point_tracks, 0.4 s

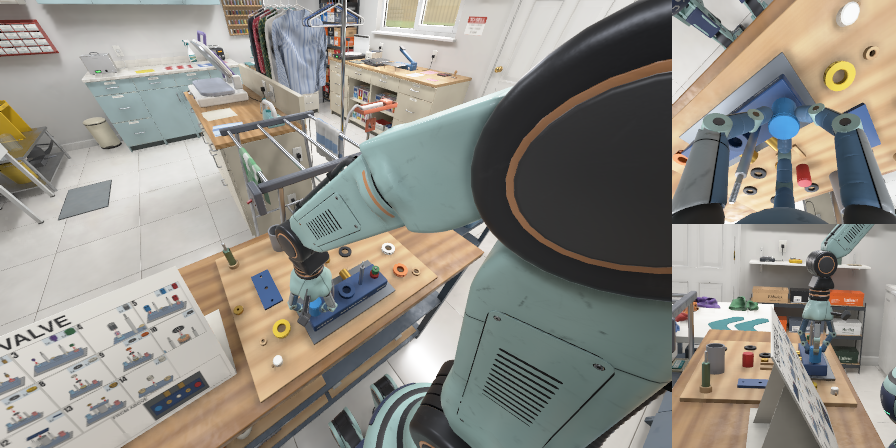R -54 198 562, 0 72 70, -84 -38 39, 30, tips 0 -23 145, 20 11 145, -20 12 145. Base. Camera 634, 0 -72 -69
0: (309.4, 275.2, 0.478)
1: (321.6, 307.1, 0.552)
2: (305.5, 296.7, 0.572)
3: (0.000, -0.023, 0.145)
4: (0.020, 0.011, 0.145)
5: (-0.020, 0.012, 0.145)
base: (0.000, 0.000, 0.000)

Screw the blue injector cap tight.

0: (309.3, 275.3, 0.478)
1: (318.9, 310.7, 0.545)
2: (308.1, 293.7, 0.578)
3: (0.000, -0.026, 0.145)
4: (0.023, 0.012, 0.145)
5: (-0.021, 0.013, 0.145)
